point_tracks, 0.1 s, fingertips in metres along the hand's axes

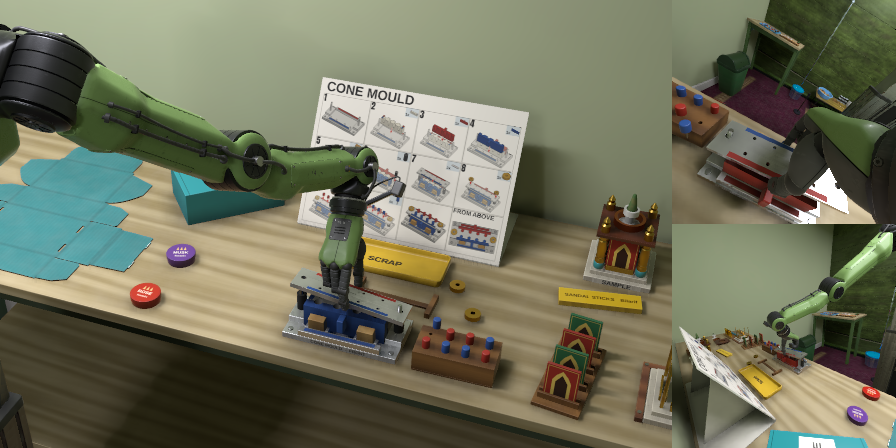R 27 120 1744, 10 85 51, -35 51 -78, 33, tips 15 13 124, 15 80 125, 6 44 73, -10 40 65. Base. Camera 1180, 1 -82 -57
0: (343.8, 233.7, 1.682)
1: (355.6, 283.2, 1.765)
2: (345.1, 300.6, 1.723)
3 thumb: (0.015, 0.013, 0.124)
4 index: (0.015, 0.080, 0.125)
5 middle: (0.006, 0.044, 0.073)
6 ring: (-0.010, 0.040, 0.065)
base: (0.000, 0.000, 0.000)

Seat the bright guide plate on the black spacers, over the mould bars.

0: (341.1, 232.6, 1.682)
1: (353.5, 284.6, 1.757)
2: (346.3, 296.9, 1.728)
3 thumb: (0.016, 0.035, 0.121)
4 index: (0.017, 0.057, 0.121)
5 middle: (0.006, 0.044, 0.070)
6 ring: (-0.010, 0.040, 0.062)
